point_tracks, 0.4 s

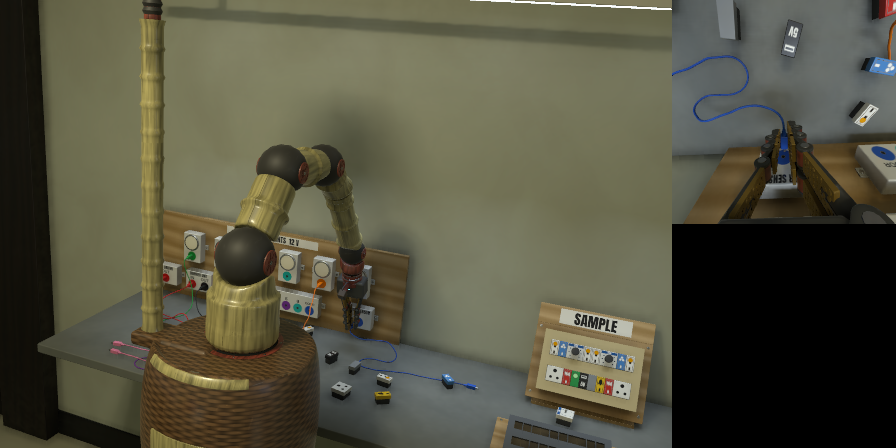R 54 328 2094, 1 88 48, -93 -17 33, 11. Base. Camera 968, 8 -96 -27
0: (351.3, 291.9, 2.036)
1: (355.6, 322.7, 2.089)
2: (346.9, 320.7, 2.099)
base: (0.000, 0.000, 0.000)

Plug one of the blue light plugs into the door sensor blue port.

0: (354.5, 291.0, 2.051)
1: (357.2, 321.3, 2.105)
2: (351.5, 320.0, 2.112)
